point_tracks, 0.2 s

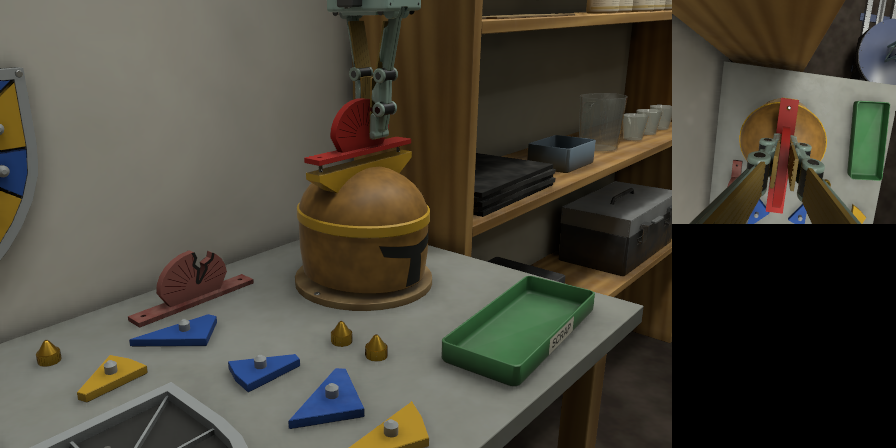R 57 -157 984, 2 95 32, 71 21 -67, 10. Camera 420, -3 -95 -32
0: (372.0, 40.8, 0.946)
1: (364.9, 120.6, 0.994)
2: (379.7, 122.6, 0.974)

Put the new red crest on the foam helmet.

0: (372.8, 42.9, 0.947)
1: (367.9, 122.8, 0.992)
2: (378.0, 124.1, 0.978)
